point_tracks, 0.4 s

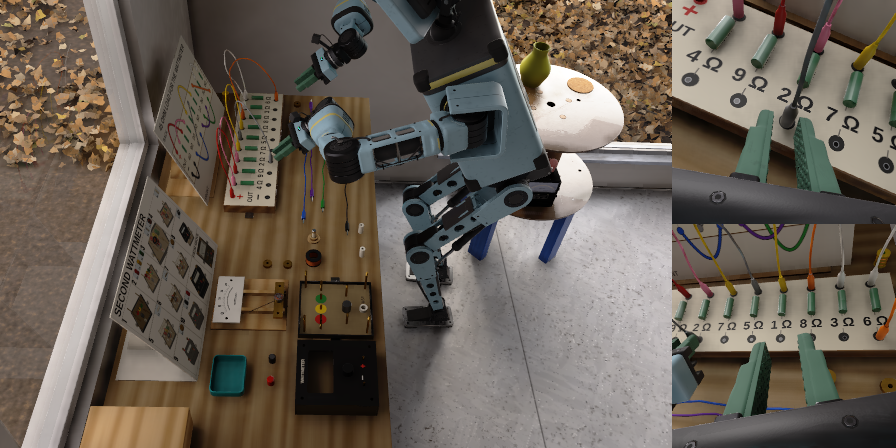R -113 -437 2064, -79 52 33, -21 -73 65, 24. L -178 -215 2019, -77 55 32, -24 -71 66, 19. Base. Camera 1420, 4 -67 -74
0: (328.9, 60.3, 2.024)
1: (300.0, 87.5, 2.049)
2: (297.6, 79.1, 2.078)
10: (306.5, 129.3, 1.981)
11: (275.8, 148.6, 2.032)
12: (278.1, 156.9, 2.006)
base: (0.000, 0.000, 0.000)

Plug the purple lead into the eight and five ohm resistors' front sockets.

0: (328.3, 53.8, 2.039)
1: (303.2, 83.8, 2.074)
2: (299.4, 74.8, 2.099)
10: (316.3, 125.4, 1.922)
11: (293.2, 150.8, 1.995)
12: (291.5, 156.7, 1.962)
